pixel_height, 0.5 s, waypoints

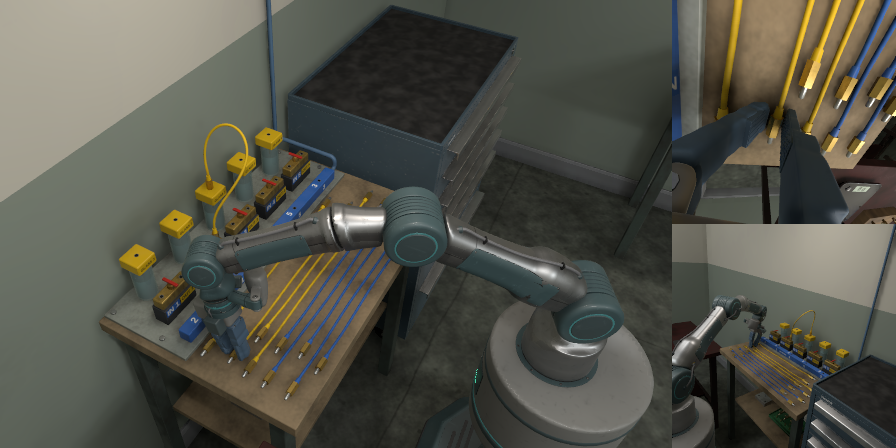R -165 1040 681, 19 98 -11, 86 -22 -46, 20. Base. Camera 1051, 2 70 71, 100 -3 0

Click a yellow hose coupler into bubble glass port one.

R240351008500501500481 B500500500
